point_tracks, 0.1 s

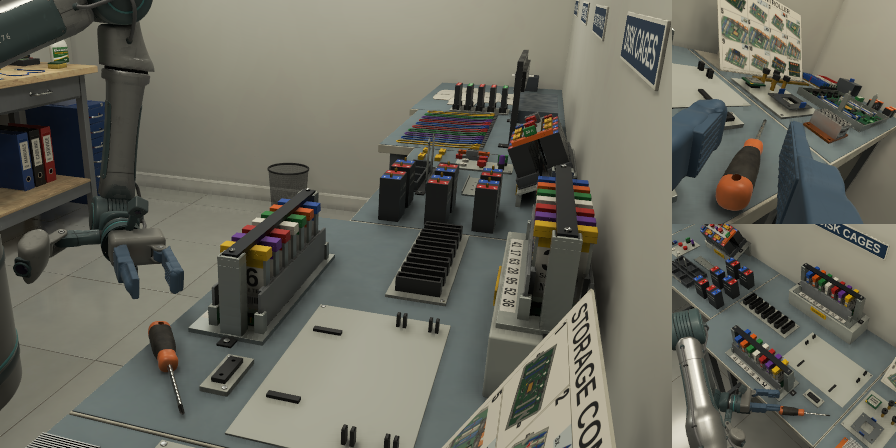R -282 87 928, 42 39 -82, -90 6 -43, 44. Base. Camera 1343, 2 -94 -34
0: (124.8, 248.2, 1.026)
1: (160.4, 281.7, 0.941)
2: (114.1, 286.2, 0.914)
base: (0.000, 0.000, 0.000)

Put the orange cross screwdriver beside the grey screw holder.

0: (119.9, 219.2, 1.033)
1: (163.5, 249.0, 0.954)
2: (98.6, 253.7, 0.915)
